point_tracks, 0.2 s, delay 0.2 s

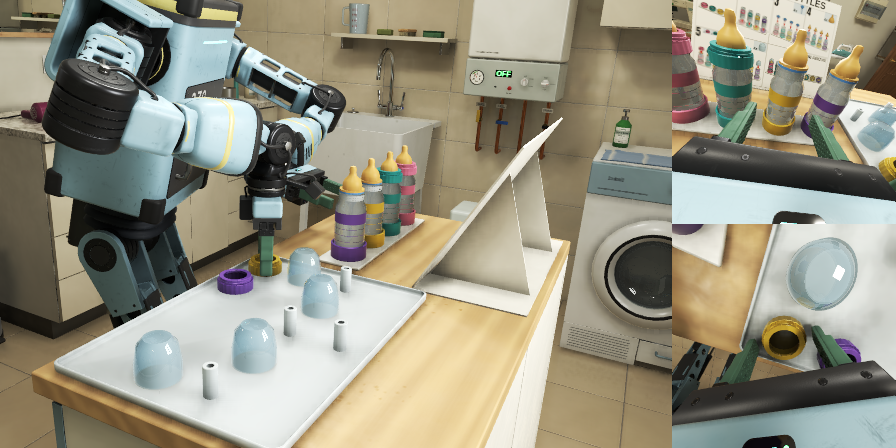R -125 63 1062, -6 95 30, 16 31 -94, 75. L 4 -53 1234, 83 36 -42, -52 25 -82, 74. Base. Camera 416, 5 -95 -31
0: (265.4, 192.6, 1.026)
1: (262.8, 249.2, 1.107)
2: (265.3, 268.7, 1.018)
10: (290.2, 177.5, 1.285)
11: (324.9, 201.9, 1.196)
12: (348.7, 192.2, 1.273)
base: (0.000, 0.000, 0.000)

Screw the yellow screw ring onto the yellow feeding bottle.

0: (265.4, 193.2, 1.026)
1: (263.4, 253.7, 1.088)
2: (264.8, 264.9, 1.037)
10: (290.2, 177.6, 1.285)
11: (324.9, 202.0, 1.196)
12: (348.7, 192.3, 1.273)
